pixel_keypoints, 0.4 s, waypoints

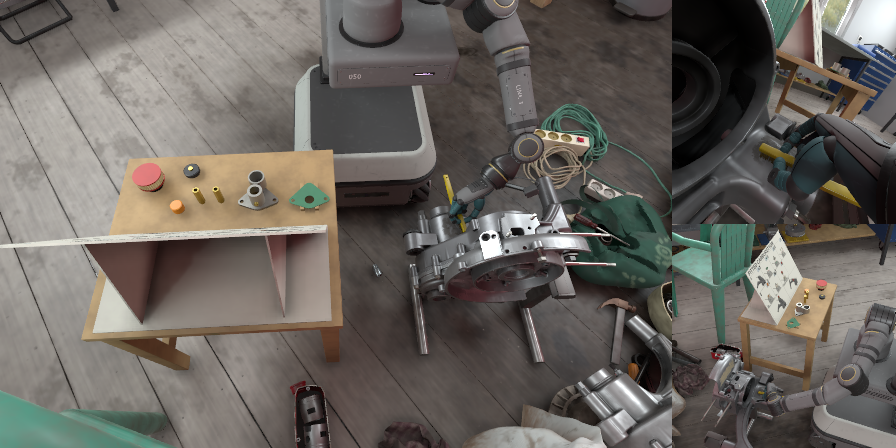R 294 -1 909, -12 83 55, -97 2 -24, 1, tips 15 29 90, 16 47 92, 6 38 52. Base. Camera 1099, -1 -48 -88

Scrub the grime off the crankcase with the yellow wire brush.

R636427508623493506618493508t502523484i505478480m500500500 B500500500
